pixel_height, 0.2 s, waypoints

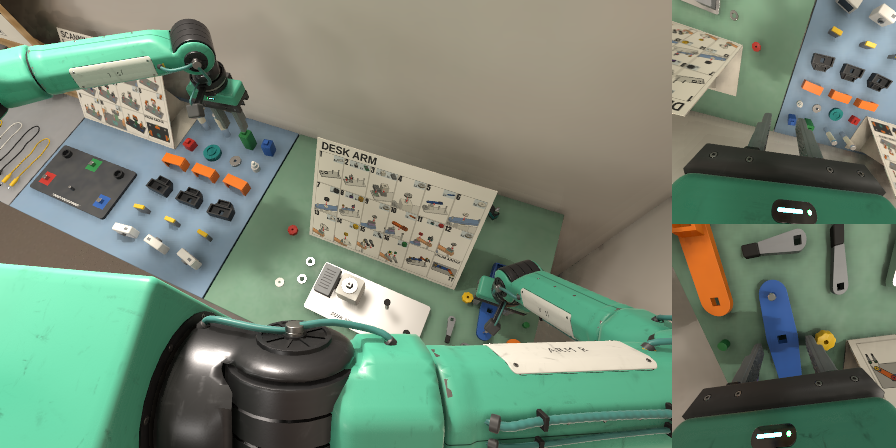R 278 948 206, 0 100 0, -93 0 38, 63. L -310 647 572, 0 100 0, -95 0 30, 37. Base. Camera 968, -10 90 42, 99 11 0

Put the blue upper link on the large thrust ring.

R490305013500500500500 L233123321 B500500500
